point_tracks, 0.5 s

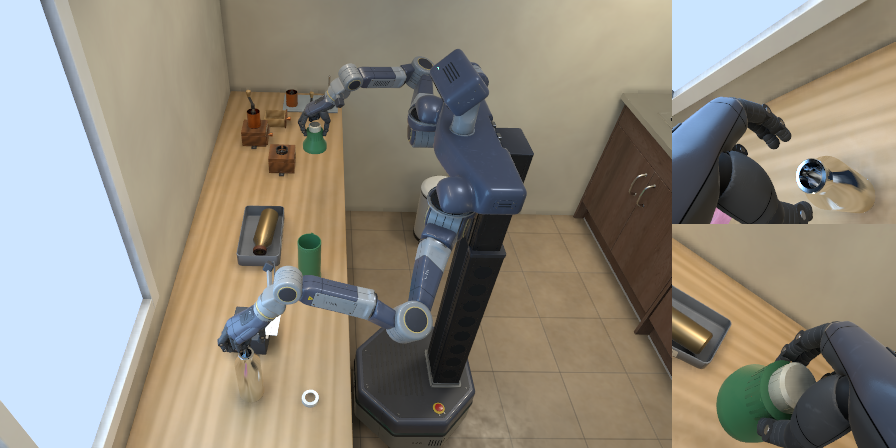R -73 -324 1808, -3 74 68, -100 -7 3, 50, tips 16 15 124, 24 80 126, 7 80 126, -10 43 56, -22 42 51. L -229 298 1293, -3 73 68, 96 -16 22, 62, tips 15 -8 124, 23 -85 125, 7 -85 125, -10 -40 66, -21 -39 59. Base. Camera 1346, 3 -74 -67
0: (314.4, 100.4, 1.727)
1: (324.1, 131.7, 1.807)
2: (304.4, 130.3, 1.809)
3: (0.016, 0.015, 0.124)
4: (0.024, 0.080, 0.126)
5: (0.007, 0.080, 0.126)
6: (-0.010, 0.043, 0.056)
7: (-0.022, 0.042, 0.051)
10: (239.7, 312.2, 1.211)
11: (260.2, 338.0, 1.302)
12: (227.8, 344.9, 1.284)
13: (0.015, -0.008, 0.124)
14: (0.023, -0.085, 0.125)
15: (0.007, -0.085, 0.125)
16: (-0.010, -0.040, 0.066)
17: (-0.021, -0.039, 0.059)
base: (0.000, 0.000, 0.000)

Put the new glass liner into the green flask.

0: (314.4, 100.2, 1.727)
1: (322.0, 131.4, 1.807)
2: (306.4, 130.3, 1.809)
3: (0.020, 0.057, 0.110)
4: (0.022, 0.058, 0.121)
5: (0.006, 0.060, 0.120)
10: (239.8, 314.2, 1.206)
11: (260.2, 340.2, 1.296)
12: (227.6, 347.2, 1.278)
14: (0.023, -0.084, 0.125)
15: (0.007, -0.086, 0.125)
